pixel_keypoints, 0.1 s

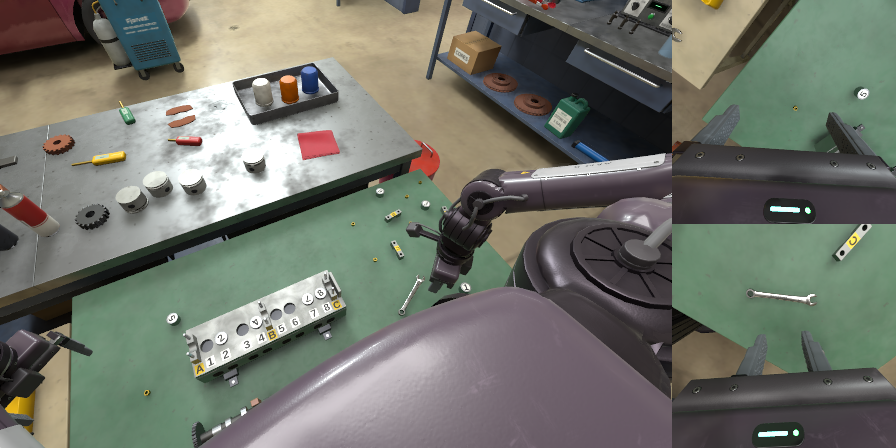R 236 129 725, 0 59 81, 39 -74 54, 43. L -498 282 545, 0 59 81, 41 -74 53, 110. Base. Head -36 54. Camera 790, 0 -59 -81

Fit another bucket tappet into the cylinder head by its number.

R634539532612593529620562526 L160715500
